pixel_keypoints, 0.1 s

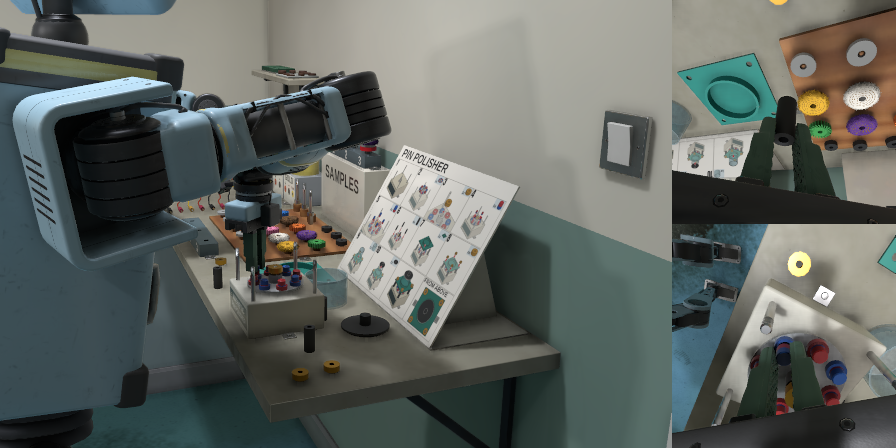R -145 71 1325, -1 96 27, 48 -23 85, 13. L -188 -58 1614, 40 90 19, 15 -27 95, 17. Base. Camera 529, 1 -96 -27

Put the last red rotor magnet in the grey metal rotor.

R417468502415567504423561500 L391385500416456498412461502
